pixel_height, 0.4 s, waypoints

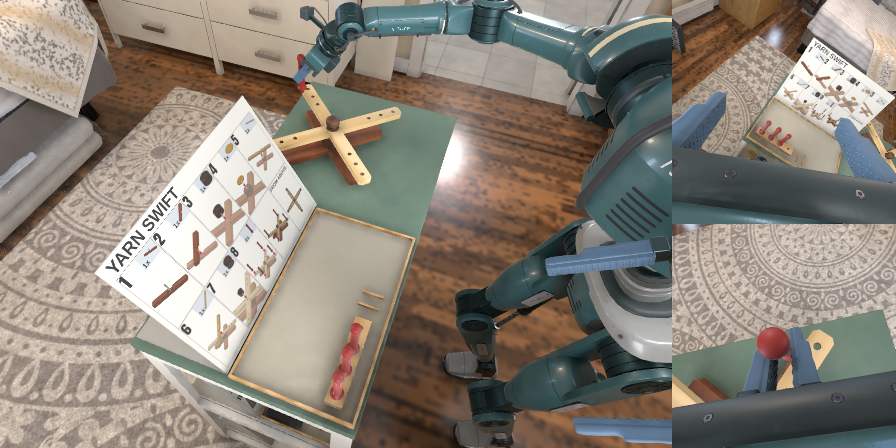R -74 647 954, -56 80 23, 37 -1 93, 14. L 194 315 126, -86 50 13, 3 -21 98, 110. Base. Camera 777, 2 80 60, 100 -2 0

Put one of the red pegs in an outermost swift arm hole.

R302072129500500500487 L575339463
